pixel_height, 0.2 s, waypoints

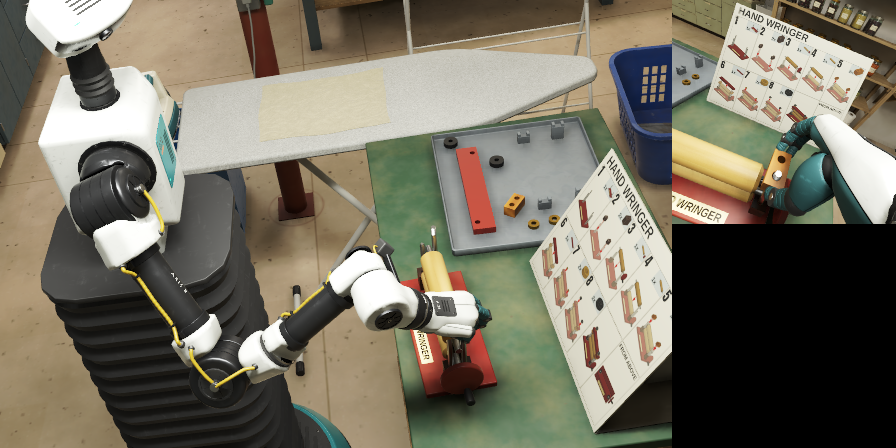R 50 1125 974, 6 94 34, 99 -10 8, 45, tips 15 15 125, 24 75 125, 6 75 125, -10 43 56, -22 42 51. Base. Camera 1291, -9 66 74, 99 14 0

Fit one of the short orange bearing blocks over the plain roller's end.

R455330150500500500485t502521496i499490498m500490497r500500500l501499501 B500500500
